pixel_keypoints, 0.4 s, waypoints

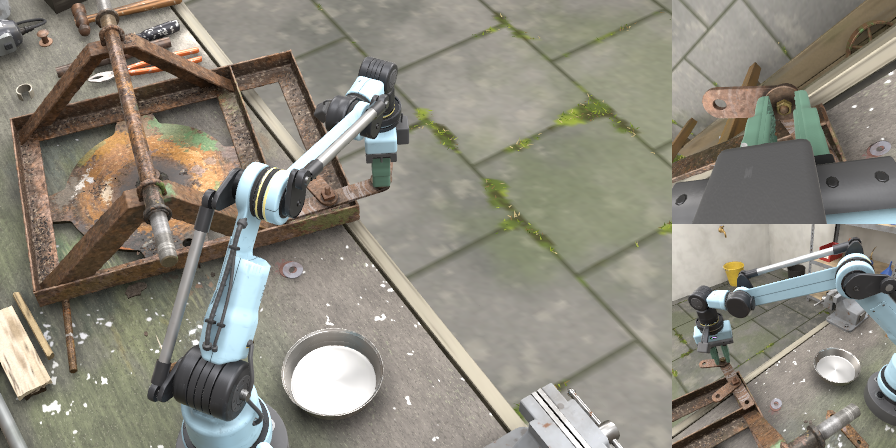R 74 -85 1663, 5 65 76, 3 76 -65, 21. Camera 1299, -6 -64 -76

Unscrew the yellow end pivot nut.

R542346500553415496533431504
